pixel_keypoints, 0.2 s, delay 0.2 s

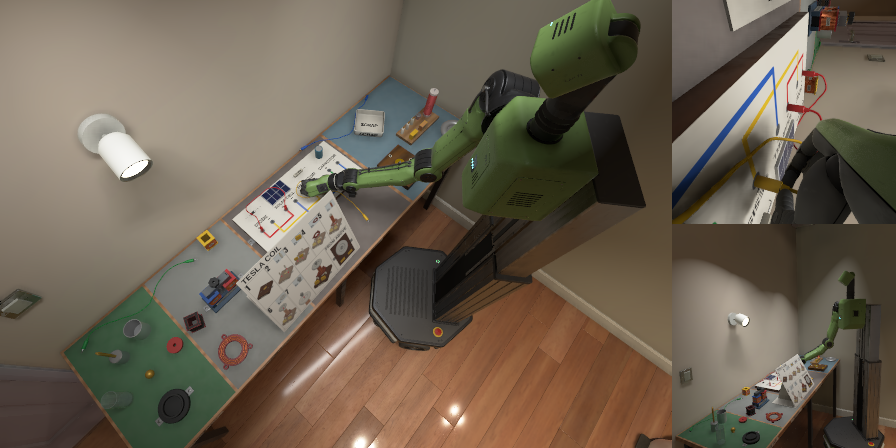R -122 -163 1395, -54 -37 76, -78 56 -28, 0, tips 18 38 106, 19 53 108, 7 44 64, -10 42 57. Base. Camera 1238, 1 -44 -90

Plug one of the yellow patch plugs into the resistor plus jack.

R485452496474436498467443495t500487502i498515499m500499510r500498509 B500500500
